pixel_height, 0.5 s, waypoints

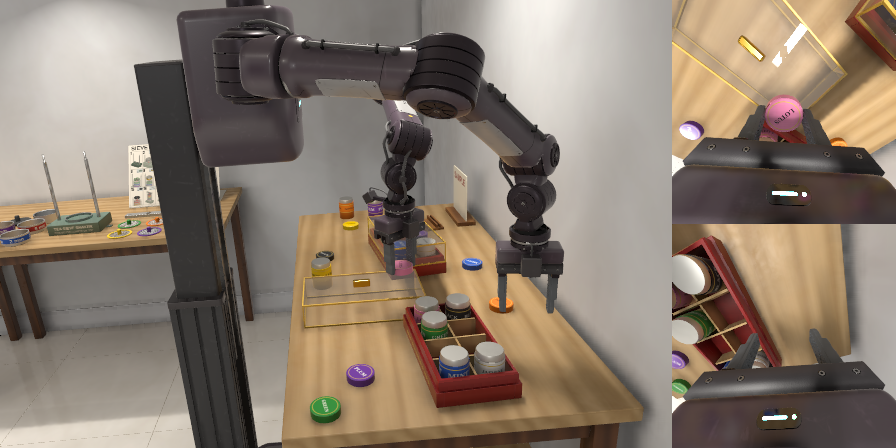R 319 497 887, 0 100 0, 98 0 -20, 72. L 110 493 1099, 0 100 1, 79 0 62, 53. Base. Camera 613, -2 33 94, 100 7 0

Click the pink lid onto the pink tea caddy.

R525304116500500500500 L429276137499476499490 B500500500
